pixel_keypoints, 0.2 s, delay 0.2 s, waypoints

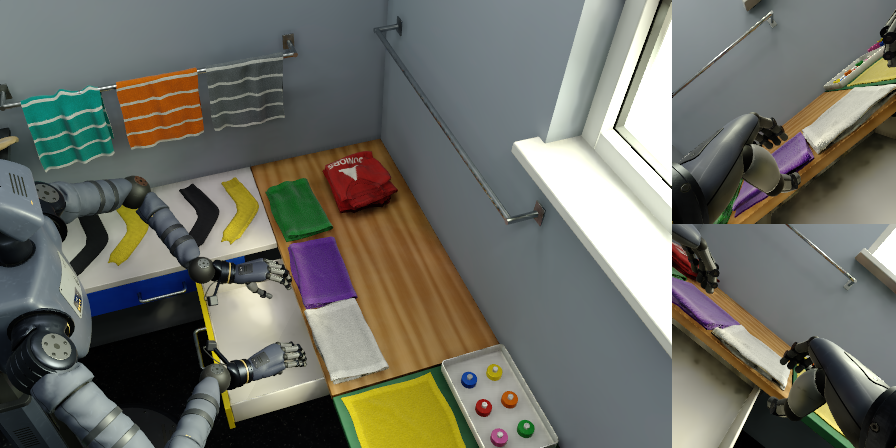R -124 358 1750, 49 37 79, 71 -69 -12, 54, tips 15 12 124, 21 81 125, 4 81 125, -12 82 122, -28 84 110. L -164 187 1907, 60 51 62, -80 47 38, 53, tips 15 -13 124, 21 -81 125, 4 -81 125, -12 -82 122, -27 -84 109. Base. Camera 2397, -1 -69 -73

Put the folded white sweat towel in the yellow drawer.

R444696503460724503478699503m500500500r500500500l500500500 L424590494442627495463607494t500500500i500500500m500500500r500500500l500500500 B500500500
